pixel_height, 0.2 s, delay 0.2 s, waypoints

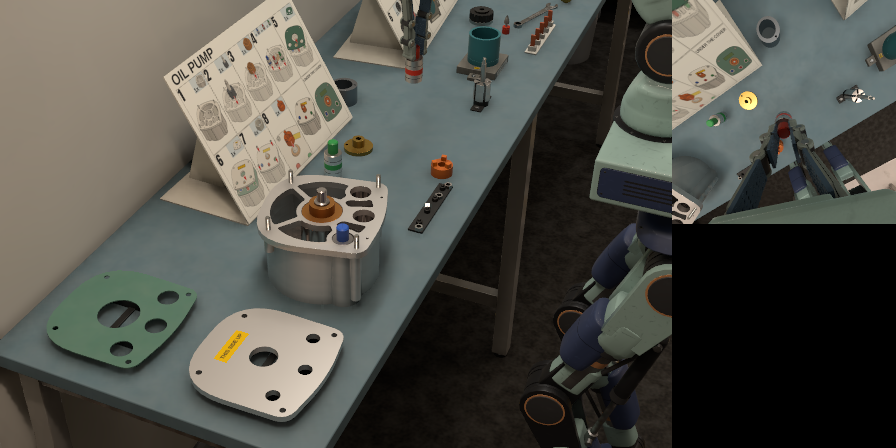R 141 896 1809, 0 100 1, 70 0 71, 19. Base. Camera 1101, -1 59 81, 100 1 0

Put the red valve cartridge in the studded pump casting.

R404062219499501500491 B500500500
